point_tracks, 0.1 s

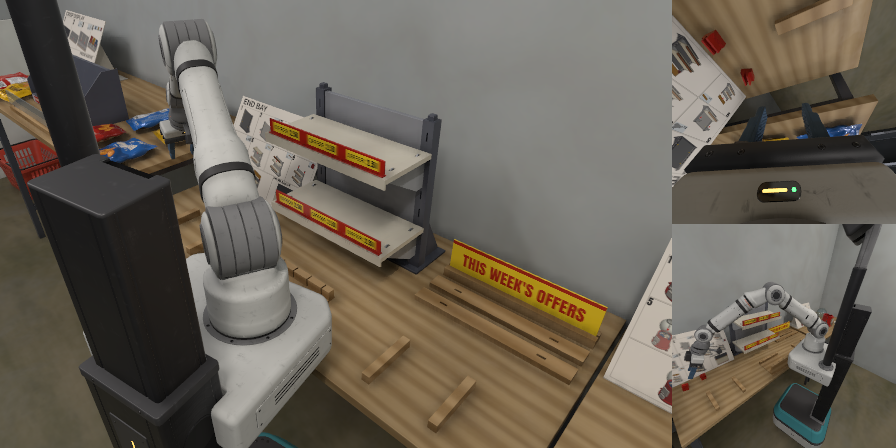R -456 -214 1462, -24 56 80, -84 29 -45, 50. Base. Camera 810, 0 -84 -54
0: (181.1, 122.0, 1.367)
1: (193.2, 148.4, 1.478)
2: (169.8, 153.7, 1.446)
base: (0.000, 0.000, 0.000)

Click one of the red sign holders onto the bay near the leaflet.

0: (181.5, 121.8, 1.366)
1: (193.5, 148.2, 1.477)
2: (170.1, 153.5, 1.446)
base: (-0.002, 0.001, -0.017)
